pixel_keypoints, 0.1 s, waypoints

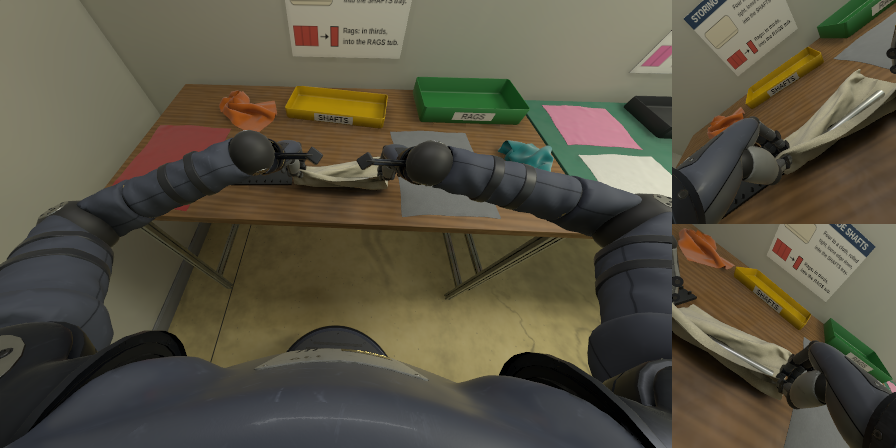R 123 -122 593, -9 38 92, 0 -92 39, 0, tips 16 48 121, 20 58 125, 3 53 124, -12 51 122, -28 53 109. L -98 -132 601, 10 42 90, -10 90 -41, 0, tips 17 -48 121, 22 -59 127, 4 -53 125, -13 -49 122, -28 -50 109. Base. Head 3 58. Camera 1351, 0 -53 -85

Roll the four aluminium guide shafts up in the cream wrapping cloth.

R561381500t503520489i500482492m501495497r500501500l500501500 L449374501462429499463420500t502479488i497521491m501507496r500499500l500500500 B500500500 E501498
